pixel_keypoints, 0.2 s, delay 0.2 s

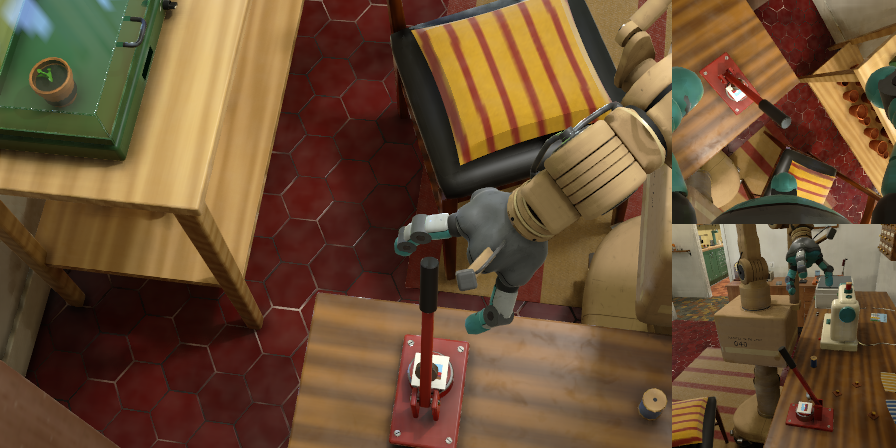R 133 46 1182, -50 44 74, -30 -90 33, 108, tips 0 -64 119, 56 32 120, -56 32 120. Camera 1608, -12 -41 -91

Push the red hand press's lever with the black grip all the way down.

R627484493579611505552490492t500518500i485491500m515491500
